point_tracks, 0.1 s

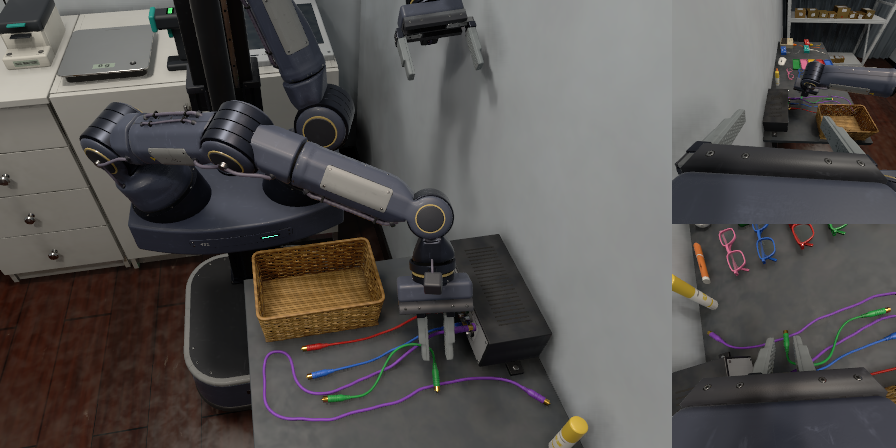R 161 201 792, 9 97 21, -99 7 11, 26. L 188 -274 864, 18 94 -28, -98 17 -6, 110. Camera 1571, 0 -68 -73
0: (432.2, 278.0, 0.766)
1: (450.7, 349.0, 0.789)
2: (421.6, 350.3, 0.794)
10: (427.4, 8.5, 0.898)
11: (406.7, 71.0, 0.860)
12: (479.5, 59.8, 0.868)

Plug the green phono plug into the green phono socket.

0: (432.3, 282.4, 0.770)
1: (450.8, 352.9, 0.793)
2: (421.8, 354.2, 0.798)
10: (427.3, 8.6, 0.898)
11: (406.7, 71.1, 0.860)
12: (479.5, 59.8, 0.867)
